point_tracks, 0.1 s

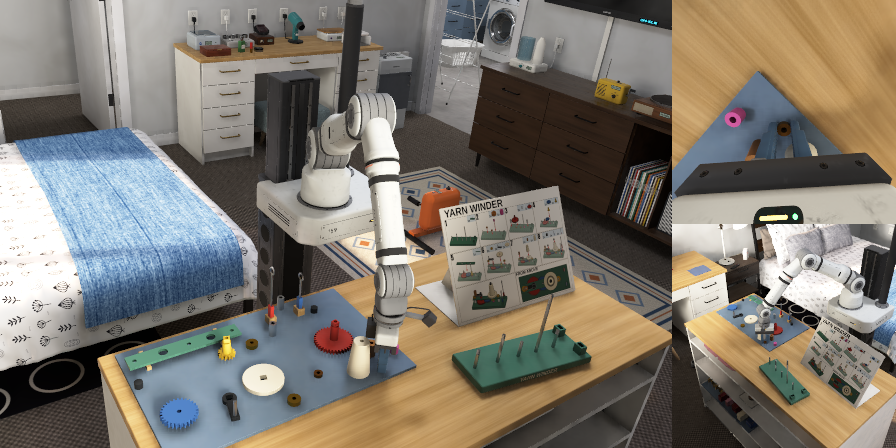R 104 314 1412, -8 88 47, -12 46 -88, 19. Base. Camera 1811, 8 -88 -47
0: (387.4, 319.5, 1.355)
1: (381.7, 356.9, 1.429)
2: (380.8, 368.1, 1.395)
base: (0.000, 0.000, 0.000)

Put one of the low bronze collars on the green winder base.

0: (388.1, 314.9, 1.350)
1: (382.2, 355.3, 1.416)
2: (381.7, 361.1, 1.398)
base: (0.000, 0.000, -0.001)
